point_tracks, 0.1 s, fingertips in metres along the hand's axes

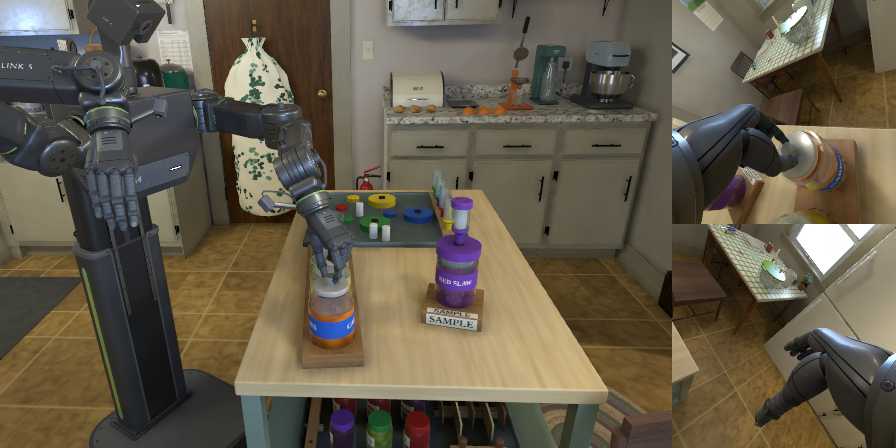R -307 -23 737, 3 92 40, 32 37 -87, 81, tips 13 -10 103, 18 89 104, 3 90 105, -11 90 102, -24 88 86. L -11 91 883, 2 92 39, -66 -28 69, 7, tips 12 -26 104, 13 -55 105, 5 -38 53, -8 -36 47, -18 -35 42. Base. Camera 1447, -2 -92 -39
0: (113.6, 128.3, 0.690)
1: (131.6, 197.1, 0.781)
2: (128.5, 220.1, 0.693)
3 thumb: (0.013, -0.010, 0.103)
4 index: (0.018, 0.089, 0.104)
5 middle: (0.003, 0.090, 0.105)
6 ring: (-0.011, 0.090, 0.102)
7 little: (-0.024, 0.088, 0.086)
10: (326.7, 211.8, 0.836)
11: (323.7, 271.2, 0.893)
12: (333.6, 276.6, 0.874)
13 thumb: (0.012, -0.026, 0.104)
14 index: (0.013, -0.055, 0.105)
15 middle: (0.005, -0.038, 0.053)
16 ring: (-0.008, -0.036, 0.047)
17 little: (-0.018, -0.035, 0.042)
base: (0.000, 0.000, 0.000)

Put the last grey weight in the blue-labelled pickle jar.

0: (113.6, 128.3, 0.690)
1: (131.5, 197.2, 0.781)
2: (128.4, 220.0, 0.693)
10: (326.9, 222.6, 0.844)
11: (325.2, 281.5, 0.898)
12: (332.4, 285.5, 0.884)
13 thumb: (0.014, -0.043, 0.098)
14 index: (0.016, -0.039, 0.100)
16 ring: (-0.009, -0.036, 0.046)
